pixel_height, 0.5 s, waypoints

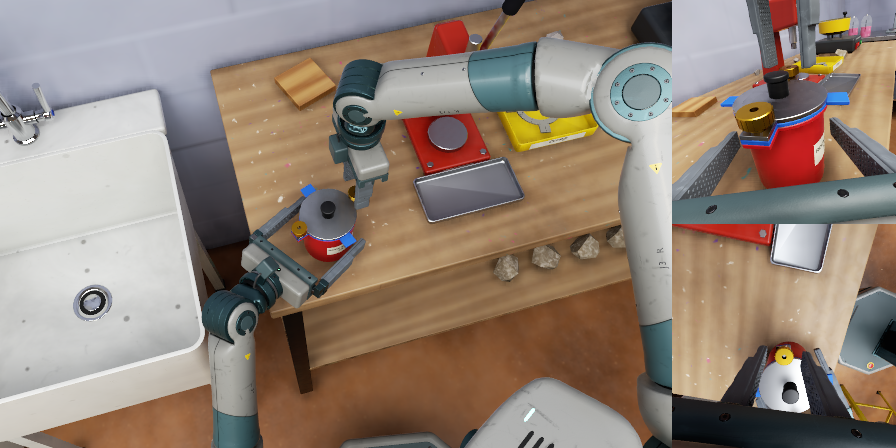R 40 920 522, 0 100 0, 31 0 -95, 47. L -6 1008 493, 60 26 75, 78 0 -62, 126. Base. Camera 1055, 1 90 44, 100 -1 0

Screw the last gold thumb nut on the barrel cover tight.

R367162186528414505510 L277246090501502500500 B500501500
